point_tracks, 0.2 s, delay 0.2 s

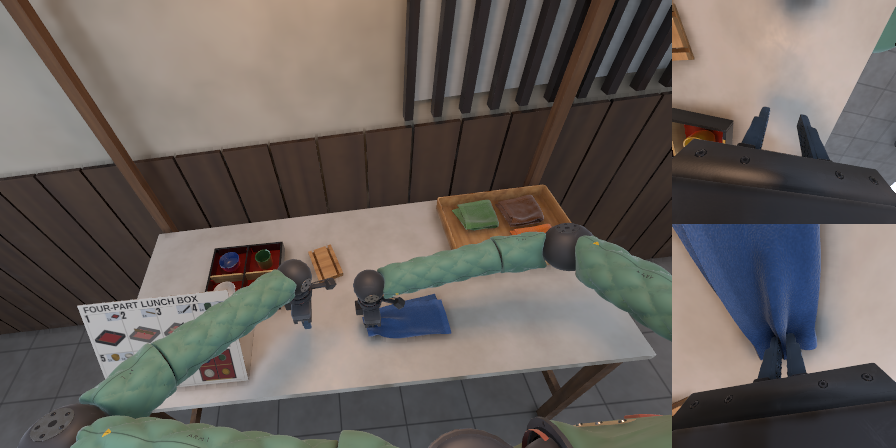R 112 307 1140, 10 67 74, 6 74 -67, 9. L -82 267 1038, 10 66 74, 6 74 -67, 39. Base. Camera 1878, -10 -66 -74
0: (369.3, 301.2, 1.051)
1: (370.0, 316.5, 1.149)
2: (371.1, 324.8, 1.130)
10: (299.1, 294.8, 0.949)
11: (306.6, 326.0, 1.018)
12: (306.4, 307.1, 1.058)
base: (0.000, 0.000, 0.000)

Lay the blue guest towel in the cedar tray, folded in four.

0: (372.2, 294.6, 1.026)
1: (372.8, 311.1, 1.123)
2: (373.8, 318.7, 1.106)
10: (299.0, 294.7, 0.950)
11: (306.5, 326.0, 1.019)
12: (306.3, 307.0, 1.059)
